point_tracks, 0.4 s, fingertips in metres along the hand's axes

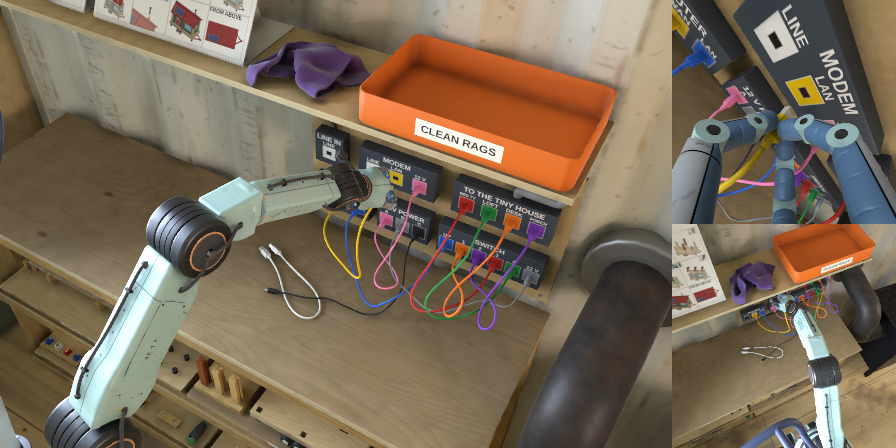R 110 -78 1525, 42 -3 91, 90 -15 -42, 5, tips 0 -14 146, 2 1 141, -12 8 146. Base. Camera 1298, 0 -72 -70
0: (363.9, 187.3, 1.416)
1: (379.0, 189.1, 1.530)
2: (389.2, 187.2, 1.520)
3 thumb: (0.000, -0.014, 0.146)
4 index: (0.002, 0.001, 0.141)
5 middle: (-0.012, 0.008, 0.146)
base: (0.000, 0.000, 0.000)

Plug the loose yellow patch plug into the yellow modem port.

0: (363.7, 187.3, 1.415)
1: (379.8, 188.7, 1.528)
2: (388.0, 187.2, 1.520)
3 thumb: (0.000, -0.005, 0.142)
5 middle: (-0.004, -0.003, 0.140)
